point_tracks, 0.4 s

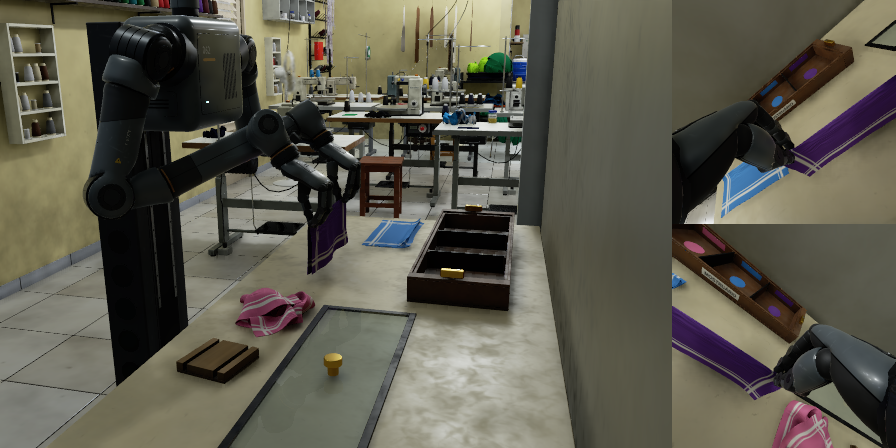R -45 -11 1395, 0 96 26, 96 8 -28, 0, tips 17 38 124, 24 52 125, 6 50 126, -13 47 121. L 19 -69 1610, 1 97 26, -96 -7 29, 0, tips 16 -36 125, 24 -52 125, 6 -51 126, -13 -48 121. Base. Camera 501, -1 -97 -26
0: (313.9, 163.6, 1.363)
1: (310.0, 217.7, 1.397)
2: (318.7, 218.4, 1.392)
3: (0.017, 0.038, 0.124)
4: (0.024, 0.052, 0.125)
5: (0.006, 0.050, 0.126)
6: (-0.013, 0.047, 0.121)
10: (342.2, 147.9, 1.579)
11: (338.6, 195.2, 1.613)
12: (346.2, 195.7, 1.607)
13: (0.016, -0.036, 0.125)
14: (0.024, -0.052, 0.125)
15: (0.006, -0.051, 0.126)
16: (-0.013, -0.048, 0.121)
base: (0.000, 0.000, 0.000)

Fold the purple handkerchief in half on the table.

0: (324.5, 172.0, 1.361)
1: (320.2, 226.1, 1.395)
2: (329.0, 226.8, 1.389)
3: (0.019, 0.059, 0.116)
4: (0.023, 0.039, 0.120)
5: (0.006, 0.042, 0.121)
6: (-0.013, 0.048, 0.121)
10: (351.7, 155.2, 1.577)
11: (348.0, 202.4, 1.611)
12: (355.6, 202.9, 1.605)
13: (0.019, -0.059, 0.116)
14: (0.023, -0.040, 0.120)
15: (0.006, -0.043, 0.122)
16: (-0.012, -0.048, 0.121)
